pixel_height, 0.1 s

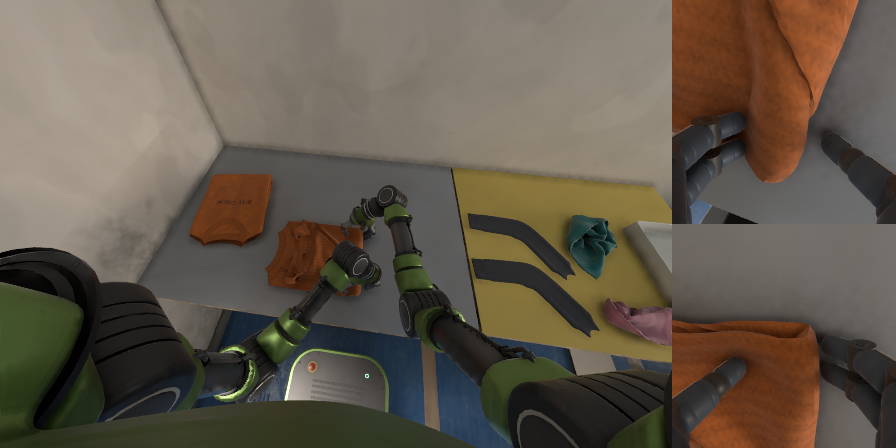R 80 788 481, -12 99 1, 99 12 -2, 58, tips 0 -38 145, 12 36 147, -12 36 147. L 70 787 268, -17 99 -1, 98 17 6, 57, tips 0 37 145, 12 -36 147, -12 -37 146. Base. Head 8 56. Camera 809, 0 83 56, 100 0 0

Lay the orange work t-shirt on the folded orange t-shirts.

R355233020500500501483t500512499i500491499m500491499 L355287021500500501485t500490499i500508499m500508499 B500500500
